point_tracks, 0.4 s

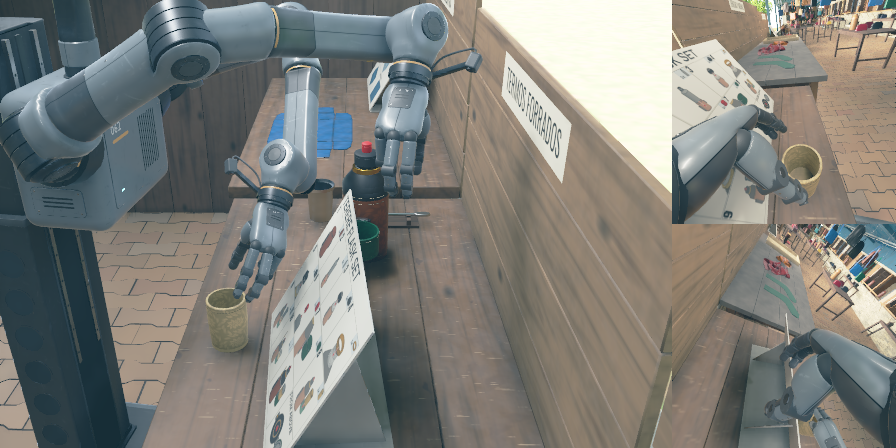R 110 -72 1017, 5 88 47, -39 45 -80, 64, tips 16 7 123, 27 87 125, 6 87 125, -13 41 66. L -168 92 1172, -47 84 26, -30 -43 85, 87, tips 17 5 124, 28 -98 125, 6 -99 125, -13 -40 67. Base. Camera 750, -1 -89 -46
0: (407.5, 99.2, 0.961)
1: (415.7, 165.2, 1.051)
2: (399.1, 187.1, 0.983)
3: (0.016, 0.007, 0.123)
4: (0.027, 0.087, 0.125)
5: (0.006, 0.087, 0.125)
6: (-0.013, 0.041, 0.066)
10: (269.2, 217.6, 1.141)
11: (233.6, 261.1, 1.218)
12: (244.7, 291.7, 1.127)
13: (0.017, 0.005, 0.124)
14: (0.028, -0.098, 0.125)
15: (0.006, -0.099, 0.125)
16: (-0.013, -0.040, 0.067)
base: (0.000, 0.000, 0.000)

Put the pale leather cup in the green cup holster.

0: (407.5, 99.1, 0.961)
1: (415.6, 165.1, 1.051)
2: (399.1, 187.0, 0.984)
4: (0.027, 0.087, 0.124)
6: (-0.013, 0.040, 0.066)
10: (267.2, 224.2, 1.143)
11: (231.9, 267.3, 1.219)
12: (242.7, 298.1, 1.129)
14: (0.028, -0.097, 0.125)
